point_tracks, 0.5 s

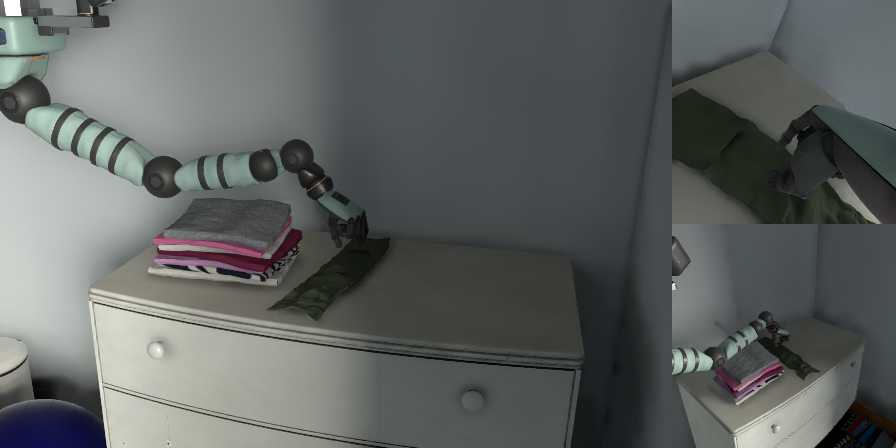R 30 45 1540, 2 92 39, 96 10 -28, 17, tips 15 24 124, 22 67 125, 5 44 74, -11 40 66, -27 38 59. Base. Camera 1447, 1 -95 -32
0: (347.1, 193.9, 1.493)
1: (340.2, 241.7, 1.545)
2: (355.6, 243.3, 1.535)
3: (0.015, 0.024, 0.124)
4: (0.022, 0.067, 0.125)
5: (0.005, 0.044, 0.074)
6: (-0.011, 0.040, 0.066)
7: (-0.027, 0.038, 0.059)
base: (0.000, 0.000, 0.000)

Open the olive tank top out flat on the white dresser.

0: (353.3, 206.3, 1.536)
1: (345.7, 251.5, 1.591)
2: (360.8, 253.3, 1.582)
4: (0.022, 0.069, 0.126)
5: (0.005, 0.043, 0.074)
7: (-0.027, 0.038, 0.060)
